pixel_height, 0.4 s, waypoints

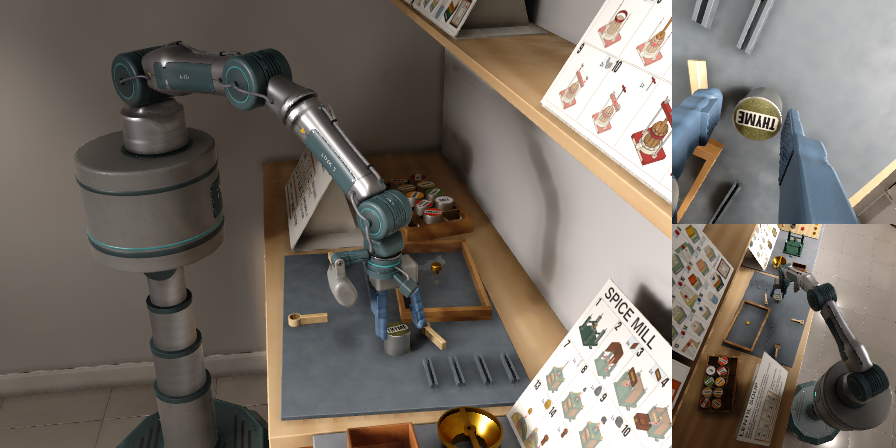R 67 782 1141, 0 100 1, -95 0 -30, 62. Base. Camera 847, -2 43 90, 100 4 0

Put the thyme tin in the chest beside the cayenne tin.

R385334053500500500460 B500501500
